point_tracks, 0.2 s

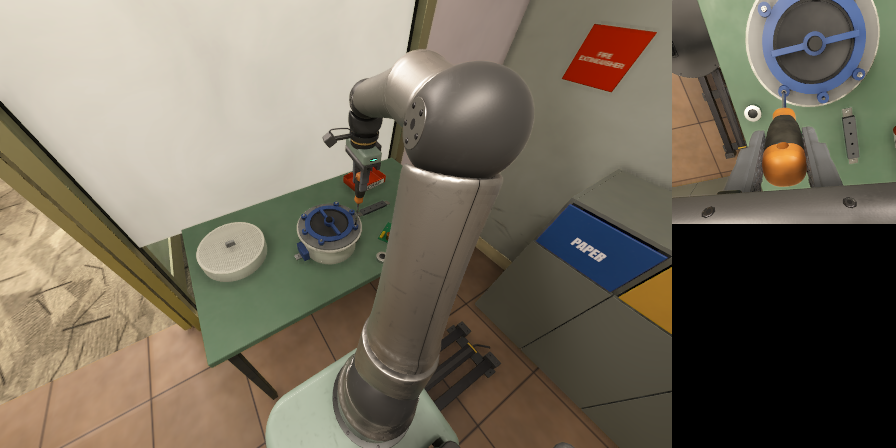R 67 -115 691, 0 68 73, -37 -68 63, 31. Base. Camera 722, 0 -68 -73
0: (362.3, 142.4, 0.603)
1: (362.9, 187.1, 0.675)
2: (355.0, 176.7, 0.707)
base: (0.000, 0.000, 0.000)

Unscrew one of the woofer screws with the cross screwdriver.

0: (362.0, 143.3, 0.606)
1: (364.7, 185.3, 0.685)
2: (352.6, 179.7, 0.703)
